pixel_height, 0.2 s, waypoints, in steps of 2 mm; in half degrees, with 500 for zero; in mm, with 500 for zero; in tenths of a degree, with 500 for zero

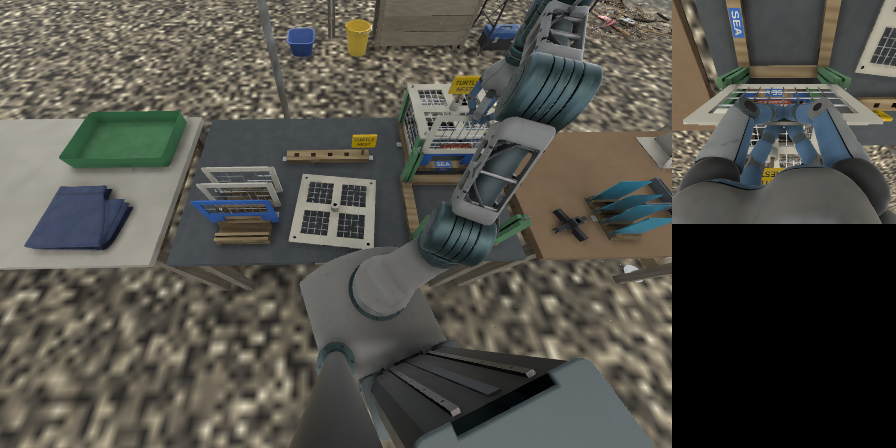R 438 472 596, 0 100 0, -71 0 70, 7, tips 0 -11 156, 11 0 156, 0 14 156, -14 0 156. Base. Camera 1534, 0 90 44, 100 0 0

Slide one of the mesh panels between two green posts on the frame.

R474122520500500500493t499523485i464501471m498463471r537501471 B500500500
